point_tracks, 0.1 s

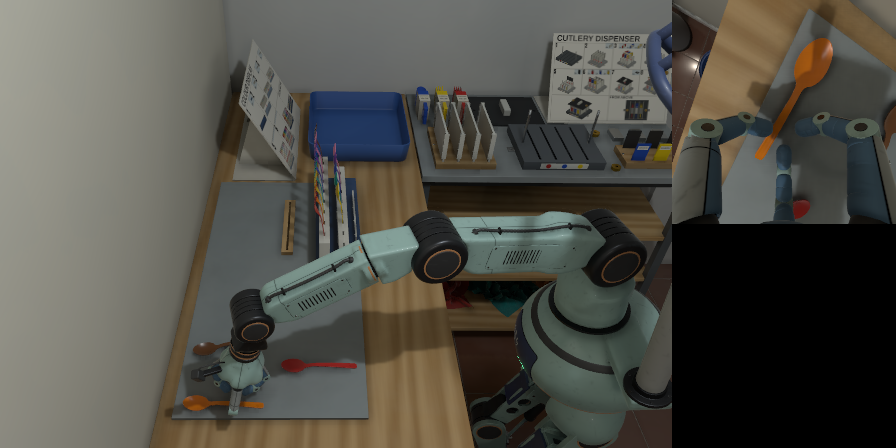R -207 354 1267, -22 75 62, 1 -63 77, 28, tips 0 -22 133, 19 11 133, -19 11 132. Base. Camera 1973, 2 -76 -65
0: (241.5, 359.8, 1.192)
1: (232.3, 405.9, 1.248)
2: (235.5, 386.1, 1.285)
3: (0.000, -0.022, 0.133)
4: (0.019, 0.011, 0.133)
5: (-0.019, 0.011, 0.132)
base: (0.000, 0.000, 0.000)

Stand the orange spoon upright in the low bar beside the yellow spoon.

0: (242.5, 363.5, 1.199)
1: (233.2, 409.1, 1.255)
2: (236.3, 389.4, 1.292)
4: (0.019, 0.011, 0.132)
